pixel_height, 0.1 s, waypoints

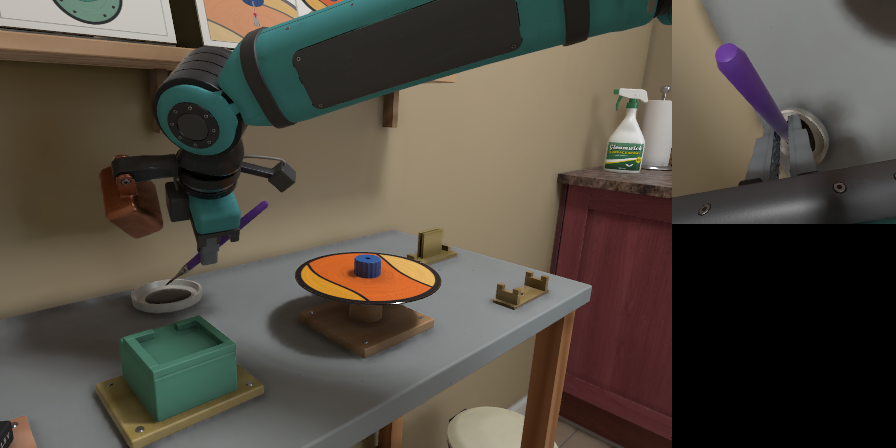R -163 189 588, -18 84 51, 40 54 -74, 10. Camera 265, 1 25 97, 100 -2 0

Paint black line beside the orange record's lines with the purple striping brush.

R207250074500500500490
